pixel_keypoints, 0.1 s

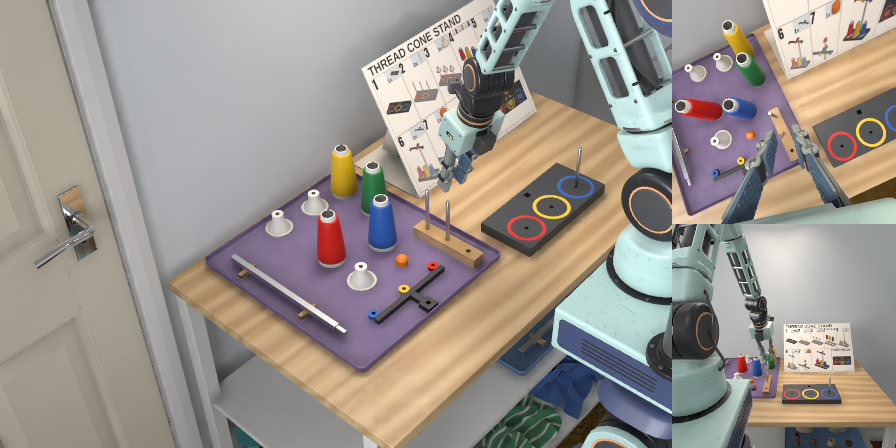R 220 -88 1795, -10 56 82, 82 -42 38, 27. Base. Camera 1287, -7 -76 -65

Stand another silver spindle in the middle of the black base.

R624375501601443501619428501 B500500500
